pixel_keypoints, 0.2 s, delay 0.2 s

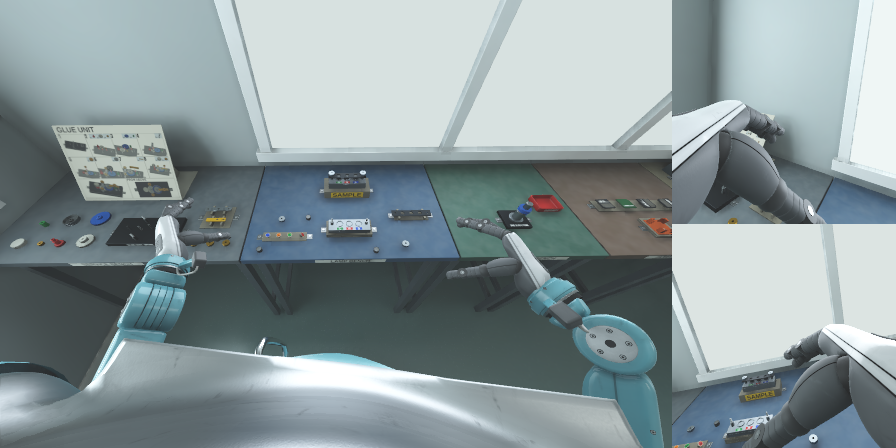R 245 47 448, -75 -5 66, 36 -87 35, 96, tips 15 -12 123, 21 106 124, 4 106 125. L -303 -10 523, 28 -32 91, 75 66 0, 96, tips 15 12 123, 21 -106 124, 4 -106 125. Base. Head 6 53. Camera 723, 0 -61 -79

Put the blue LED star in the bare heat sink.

R700543510615572508625494508 L321519507390514506354467506 B595475537
